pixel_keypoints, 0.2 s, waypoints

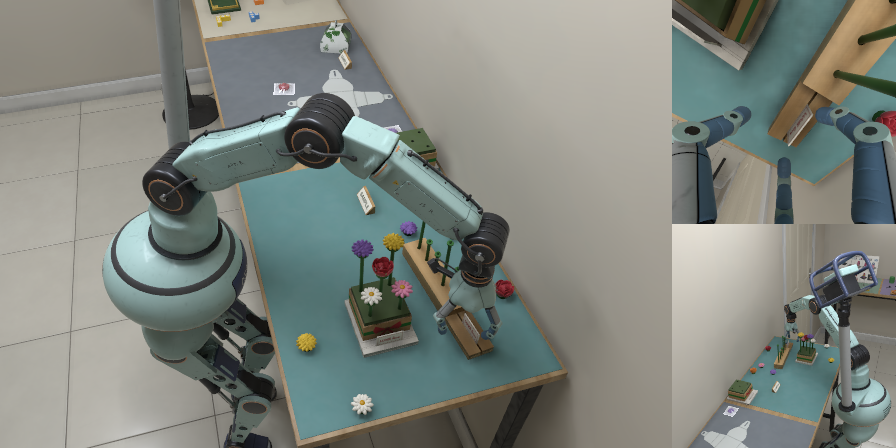R 268 202 1213, 1 70 72, 93 -27 25, 82, tips 0 -50 146, 42 24 147, -42 24 147. Base. Camera 1944, -1 -69 -72

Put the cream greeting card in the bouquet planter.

R634601517606663518643643515t500507500i495497500m505497500 B501500500
